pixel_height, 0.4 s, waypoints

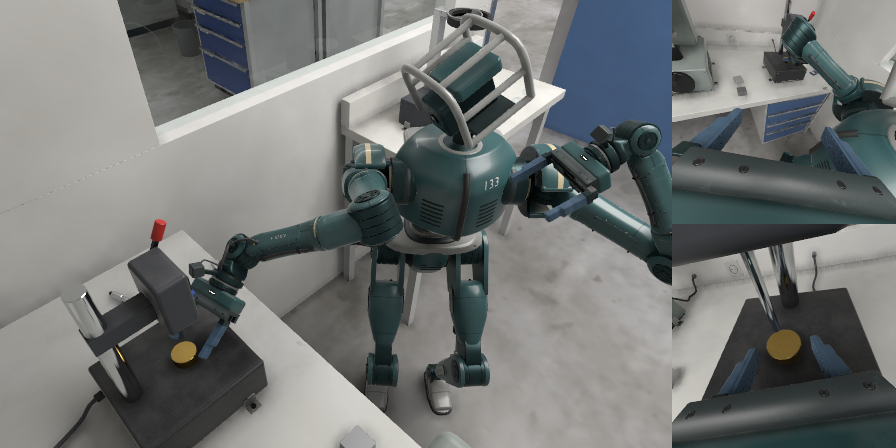R -292 804 532, -48 51 -72, -84 -1 55, 72. L 379 566 703, -85 47 -23, -25 1 97, 110. Camera 933, 0 67 74, 100 0 0

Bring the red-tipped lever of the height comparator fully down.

R202296188500496493476 L533194368
